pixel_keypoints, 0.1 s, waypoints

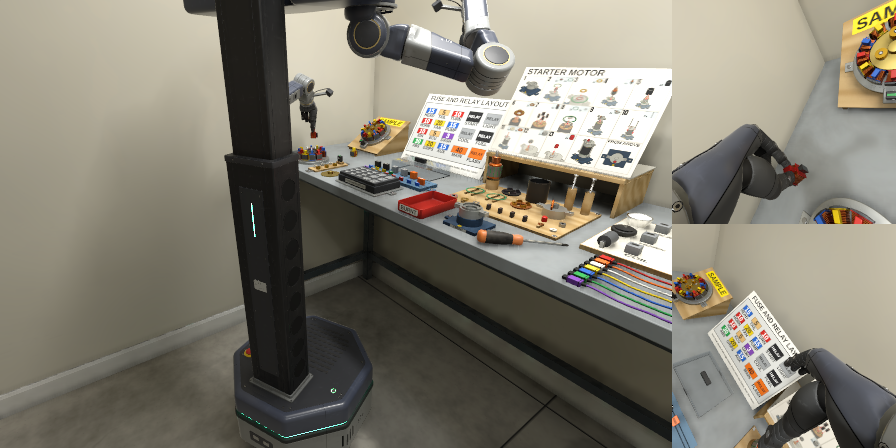R 414 -497 1189, 1 92 40, 50 -35 79, 96, tips 15 -12 123, 21 106 124, 4 106 125, -13 107 122, -28 104 102. L -104 -431 1692, 2 89 46, -6 46 -88, 0, tips 15 -37 124, 16 -56 126, 7 -44 63, -10 -41 57, -22 -41 51. Base. Camera 1267, -1 -91 -40

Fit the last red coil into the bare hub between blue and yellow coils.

R633203500624267500632265500 L472317488473359489475357488t501491497i501509497m500500499r500499499l500500500 B500500500
